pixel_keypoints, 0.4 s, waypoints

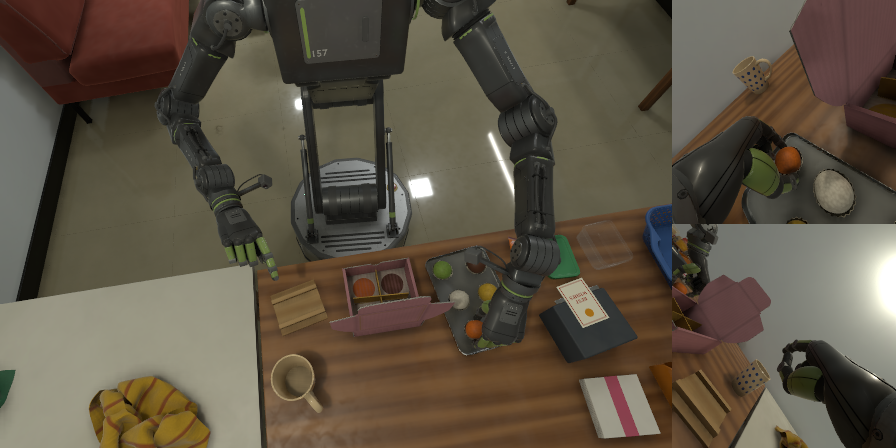R -159 98 783, 20 96 21, 47 10 -88, 0, tips 33 78 94, 29 110 121, 5 40 64, -10 37 59, -22 37 55. L 302 226 816, -7 43 90, 24 -87 43, 23, tips 15 -20 125, 15 -73 126, 6 -43 73, -10 -40 65, -22 -39 59. Base. Camera 876, -6 -45 -89

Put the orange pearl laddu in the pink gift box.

R408486500t501500500i500500500m500500500r500500500l500500501 L671633463644638467642665469t500497499i500504499m500500499r500500499l500500499 B500500500
